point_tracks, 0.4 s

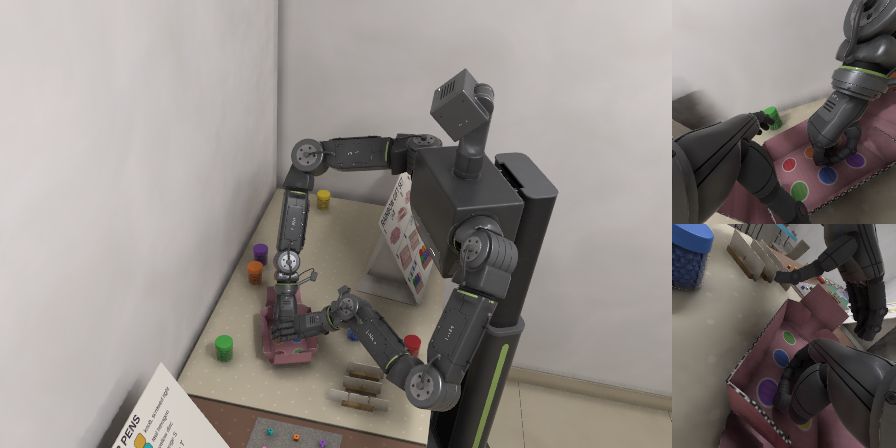R -126 302 1844, -6 81 58, 7 59 -81, 0, tips 15 34 87, 16 44 87, 5 36 59, -8 34 53, -18 33 48. L -97 285 1744, -27 55 79, 96 10 26, 81, tips 12 31 89, 18 -110 90, 4 -110 91, -11 -110 88, -25 -104 72. Base. Camera 1335, 6 -81 -59
0: (290.4, 299.8, 1.774)
1: (289.4, 329.3, 1.852)
2: (289.5, 334.5, 1.836)
3: (0.015, 0.034, 0.087)
4: (0.016, 0.044, 0.087)
5: (0.005, 0.036, 0.059)
6: (-0.008, 0.034, 0.053)
7: (-0.018, 0.033, 0.048)
10: (309.2, 311.5, 1.649)
11: (316.6, 332.8, 1.757)
12: (279.3, 330.6, 1.731)
13: (0.012, 0.031, 0.089)
14: (0.018, -0.110, 0.090)
15: (0.004, -0.110, 0.091)
16: (-0.011, -0.110, 0.088)
17: (-0.025, -0.104, 0.072)
base: (0.000, 0.000, 0.000)

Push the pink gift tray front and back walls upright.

0: (290.4, 301.7, 1.779)
1: (289.5, 330.9, 1.858)
2: (289.6, 336.1, 1.841)
3: (0.015, 0.032, 0.090)
4: (0.015, 0.047, 0.091)
5: (0.005, 0.036, 0.060)
6: (-0.008, 0.034, 0.052)
7: (-0.017, 0.033, 0.048)
10: (296.7, 319.8, 1.659)
11: (305.9, 340.2, 1.768)
12: (268.5, 338.8, 1.742)
17: (-0.026, -0.106, 0.069)
